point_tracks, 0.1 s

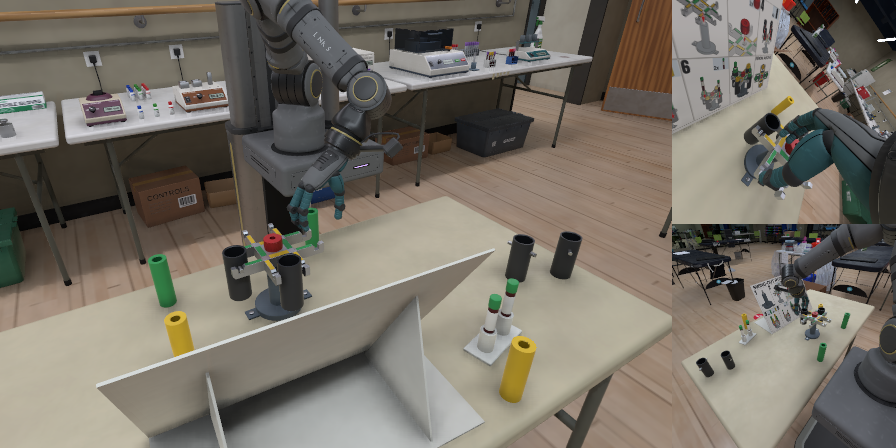R -25 -9 731, 1 87 48, -84 27 -47, 54, tips 13 6 105, 18 72 106, 3 73 106. Base. Camera 542, -1 -87 -49
0: (317.8, 149.8, 0.673)
1: (338.4, 212.1, 0.748)
2: (300.9, 223.8, 0.713)
3: (0.013, 0.006, 0.105)
4: (0.018, 0.072, 0.106)
5: (0.003, 0.073, 0.106)
base: (0.000, 0.000, 0.000)

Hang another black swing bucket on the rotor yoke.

0: (360.7, 150.6, 0.688)
1: (373.9, 209.9, 0.769)
2: (344.8, 224.8, 0.723)
3: (0.013, 0.005, 0.105)
